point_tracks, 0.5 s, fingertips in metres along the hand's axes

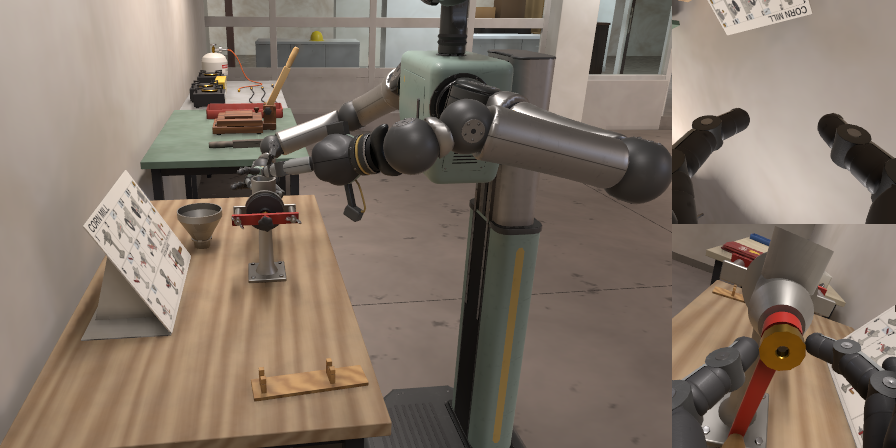R -200 -92 1619, 12 33 -94, -90 -37 -24, 31, tips 0 -27 145, 23 78 145, 0 22 147, -23 78 145. L -82 -88 945, -80 8 60, -58 17 -80, 46, tips 0 32 145, 23 -103 129, 0 -31 146, -23 -103 129. Base. Camera 696, 1 -93 -36
0: (262.1, 178.5, 1.731)
1: (270.8, 193.2, 1.625)
2: (253.7, 186.1, 1.612)
3 thumb: (0.000, -0.027, 0.145)
4 index: (0.023, 0.078, 0.145)
5 middle: (0.000, 0.022, 0.147)
6 ring: (-0.023, 0.078, 0.145)
10: (344.0, 157.3, 0.873)
11: (270.1, 170.0, 0.919)
12: (296.8, 166.1, 0.972)
13 thumb: (0.000, 0.032, 0.145)
14 index: (0.023, -0.103, 0.129)
15 middle: (0.000, -0.031, 0.146)
16 ring: (-0.023, -0.103, 0.129)
base: (0.000, 0.000, 0.000)

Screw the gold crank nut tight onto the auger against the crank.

0: (261.0, 179.4, 1.732)
1: (262.5, 201.5, 1.630)
2: (262.7, 179.1, 1.609)
3 thumb: (0.000, -0.032, 0.145)
4 index: (0.023, 0.099, 0.132)
5 middle: (0.000, 0.030, 0.147)
6 ring: (-0.023, 0.101, 0.131)
10: (343.9, 157.4, 0.873)
11: (270.0, 170.1, 0.919)
12: (296.8, 166.1, 0.972)
